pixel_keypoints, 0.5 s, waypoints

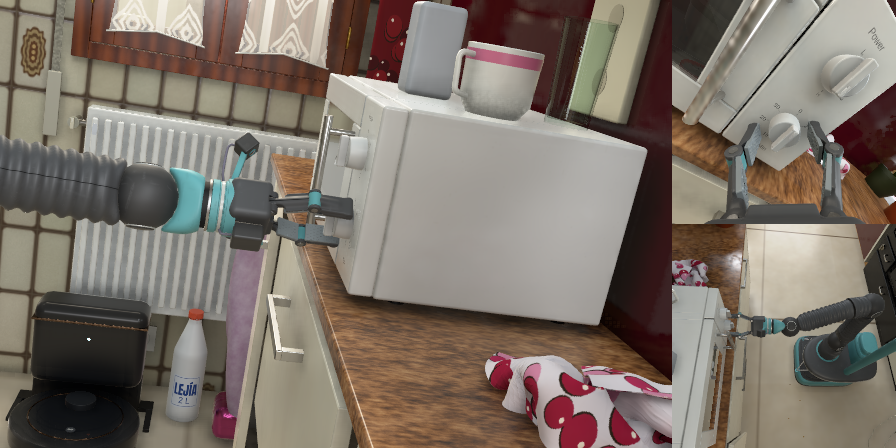R 0 -2 950, 97 13 19, 23 -48 -85, 60. Camera 1165, 18 -95 -24

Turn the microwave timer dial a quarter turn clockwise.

R403475499496507483504482515
